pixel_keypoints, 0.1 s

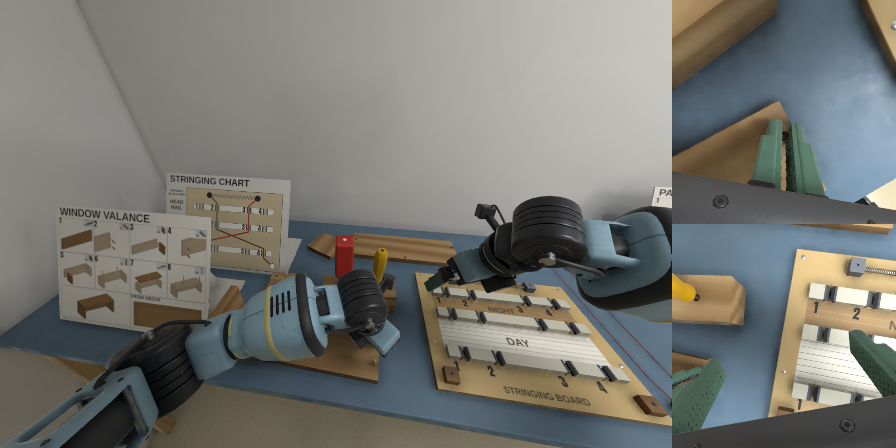R 250 116 467, -10 51 86, 97 -14 19, 110. L 89 261 508, 23 68 70, 63 44 -64, 6. Base. Camera 546, 0 -82 -57

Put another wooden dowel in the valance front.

R659549501 L531646519540680520535670511
